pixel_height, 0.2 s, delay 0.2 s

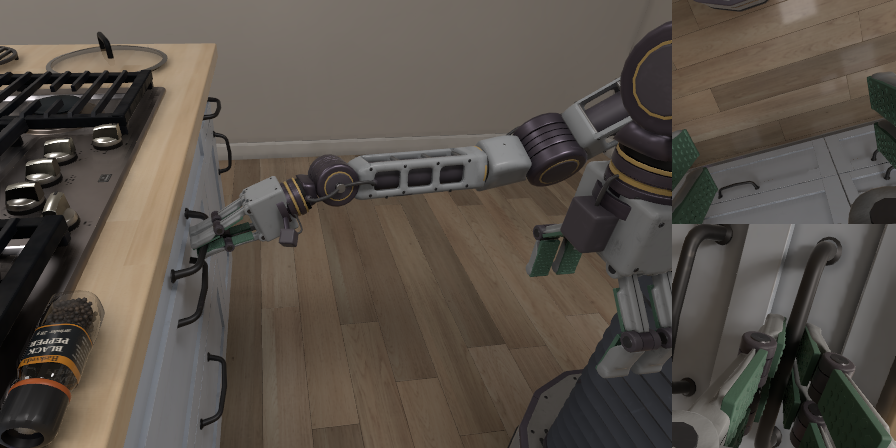R -200 451 566, -89 31 -33, -32 -95 -4, 11. L 246 317 294, 0 100 0, 14 0 -99, 112. Camera 487, 2 59 81, 100 -3 0

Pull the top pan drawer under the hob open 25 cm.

R254236035501499500490 L585314171500500500500
